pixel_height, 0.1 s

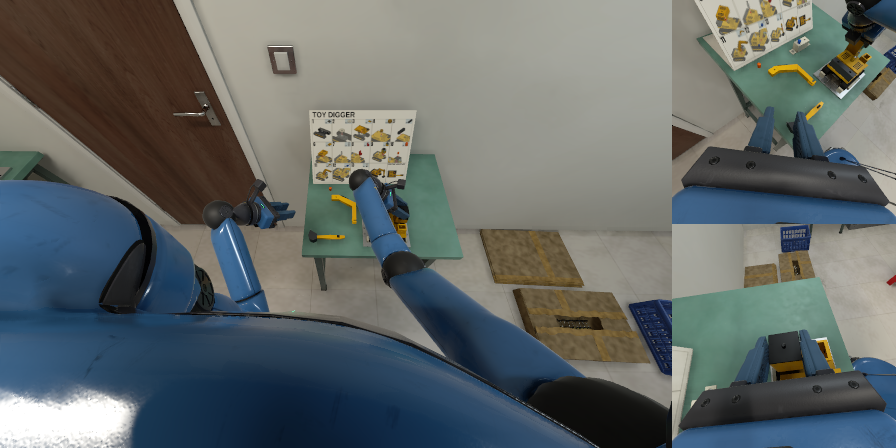R 249 692 452, 77 64 -8, -3 -9 -100, 43. L -160 622 406, 59 64 48, 63 0 -77, 29. Base. Camera 805, 0 87 49, 100 0 0

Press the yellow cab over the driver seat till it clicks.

R402210111500500500490 L287210183 B500500500
